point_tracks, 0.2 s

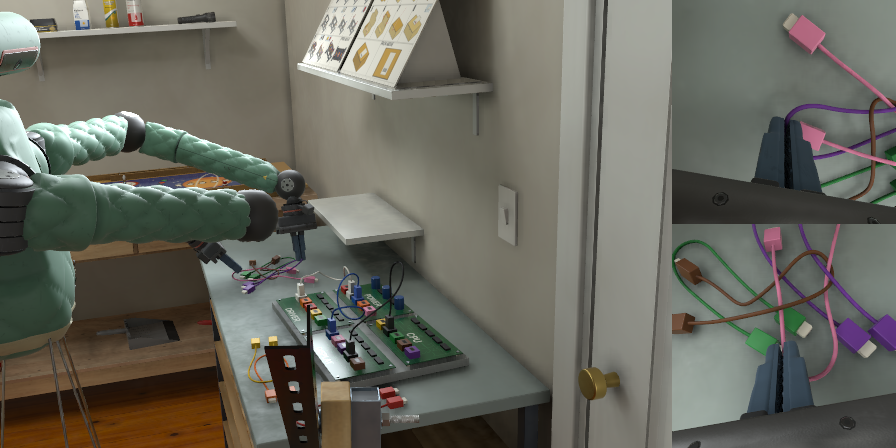R -281 124 2160, 67 62 41, 33 25 -91, 2. L -102 94 2202, 14 99 3, -93 15 -33, 3. Base. Camera 745, -5 -96 -28
0: (204.2, 240.9, 2.111)
1: (234.8, 265.7, 2.170)
2: (236.4, 268.1, 2.150)
10: (293.5, 214.4, 2.198)
11: (295.8, 256.3, 2.198)
12: (303.3, 255.0, 2.206)
base: (0.000, 0.000, 0.000)

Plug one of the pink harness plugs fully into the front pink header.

0: (204.1, 240.9, 2.111)
1: (234.8, 265.8, 2.169)
2: (236.3, 267.9, 2.151)
10: (294.2, 215.8, 2.209)
11: (296.9, 257.4, 2.210)
12: (303.5, 256.3, 2.217)
